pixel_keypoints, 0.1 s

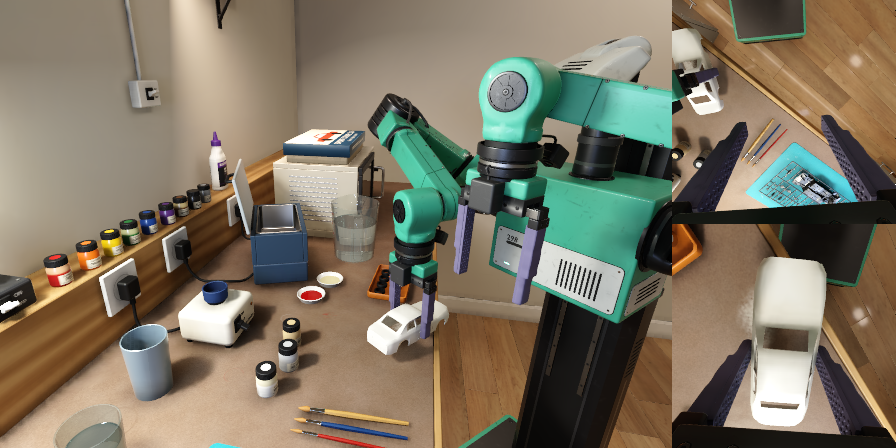R 140 186 742, 2 93 38, 61 29 -74, 65. L 197 69 503, 0 93 36, 53 30 -79, 80. Camera 483, 0 -93 -36

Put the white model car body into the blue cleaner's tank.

R577524476557599474590624481 L665445500686604500621557500
